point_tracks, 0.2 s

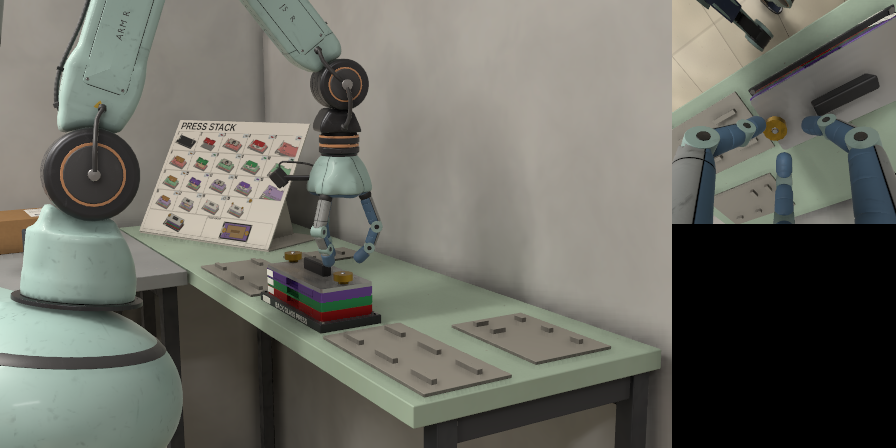R 5 44 1279, 0 98 18, 52 -16 84, 42, tips 0 -29 146, 25 14 146, -25 15 146. Base. Camera 374, -2 -98 -17
0: (338.3, 173.0, 1.257)
1: (327.7, 256.4, 1.253)
2: (349.1, 248.7, 1.305)
3: (0.000, -0.029, 0.146)
4: (0.025, 0.014, 0.146)
5: (-0.025, 0.015, 0.146)
base: (0.000, 0.000, 0.000)

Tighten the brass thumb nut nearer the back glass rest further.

0: (341.0, 177.0, 1.250)
1: (333.2, 261.2, 1.242)
2: (349.9, 252.9, 1.298)
